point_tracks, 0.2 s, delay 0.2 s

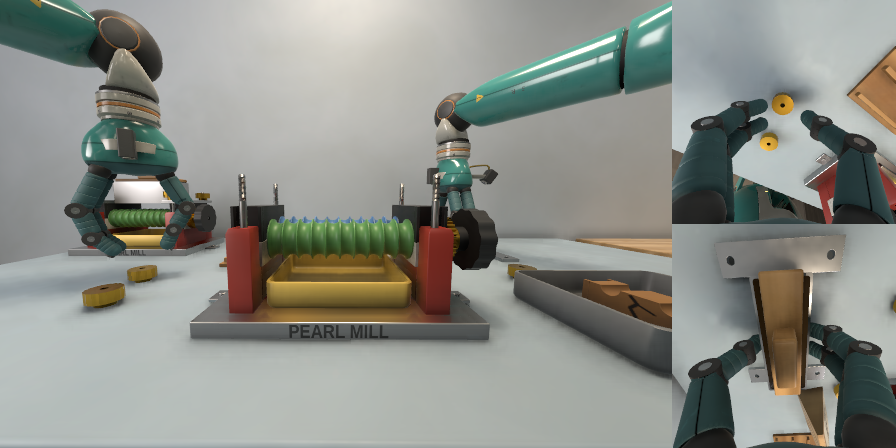R 226 23 451, -1 100 9, -1 9 -100, 43, tips 0 -29 145, 12 31 146, -12 31 146. L -257 22 296, 0 99 10, 85 -5 53, 36, tips 0 27 145, 12 -26 146, -12 -26 146. Base. Head 1 6. Camera 106, 0 -99 -10
0: (450.5, 173.7, 0.440)
1: (440.0, 232.2, 0.482)
2: (455.5, 236.6, 0.419)
3: (0.000, -0.029, 0.145)
4: (0.012, 0.031, 0.146)
5: (-0.012, 0.031, 0.146)
10: (132.8, 146.4, 0.284)
11: (167.2, 237.9, 0.311)
12: (111.8, 241.8, 0.282)
13: (0.000, 0.027, 0.145)
14: (0.012, -0.026, 0.146)
15: (-0.012, -0.026, 0.146)
base: (0.000, 0.000, 0.000)
head: (0.012, 0.101)

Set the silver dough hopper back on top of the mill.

0: (450.8, 168.7, 0.439)
1: (442.0, 228.2, 0.473)
2: (453.3, 230.9, 0.427)
3: (0.000, 0.008, 0.127)
4: (0.012, -0.001, 0.135)
5: (-0.012, -0.001, 0.135)
10: (132.8, 146.4, 0.284)
11: (167.2, 238.0, 0.311)
12: (111.8, 241.8, 0.282)
15: (-0.012, -0.025, 0.146)
head: (0.009, 0.101)
